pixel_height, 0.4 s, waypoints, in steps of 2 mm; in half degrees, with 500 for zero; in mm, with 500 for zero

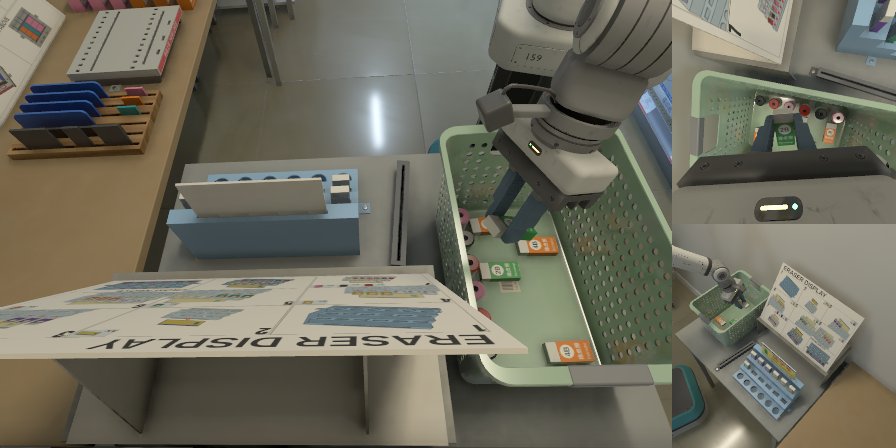R 171 407 231, -21 95 -24, -28 17 94, 26. Camera 1427, -6 86 50, 100 7 0

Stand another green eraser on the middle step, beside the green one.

R449167534481475532474
